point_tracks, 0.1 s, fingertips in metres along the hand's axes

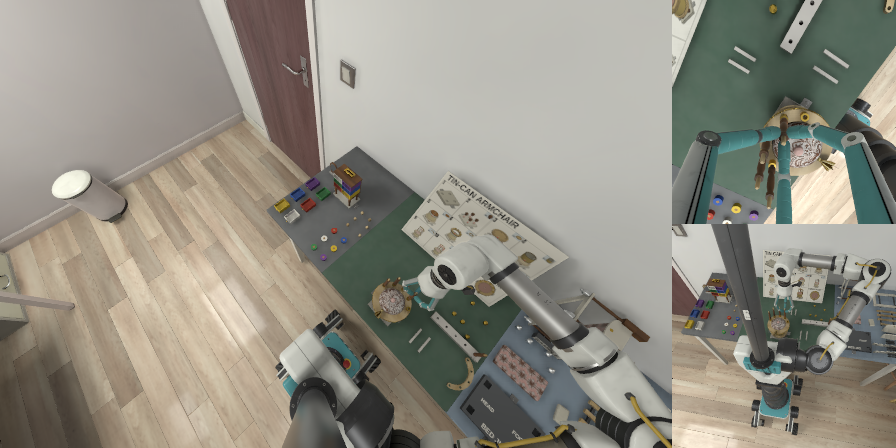R 251 222 766, -3 46 89, -73 60 -33, 7, tips 0 -11 199, 9 5 199, -8 5 200. Base. Camera 1773, 0 -45 -89
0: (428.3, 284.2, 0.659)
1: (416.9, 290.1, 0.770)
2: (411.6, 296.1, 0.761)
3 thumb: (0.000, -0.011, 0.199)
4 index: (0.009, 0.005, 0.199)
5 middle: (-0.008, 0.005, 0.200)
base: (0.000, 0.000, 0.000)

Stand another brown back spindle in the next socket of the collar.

0: (427.8, 284.5, 0.662)
1: (415.8, 291.1, 0.771)
2: (411.9, 295.4, 0.765)
3 thumb: (0.000, -0.004, 0.197)
4 index: (0.000, -0.002, 0.195)
5 middle: (0.001, -0.001, 0.196)
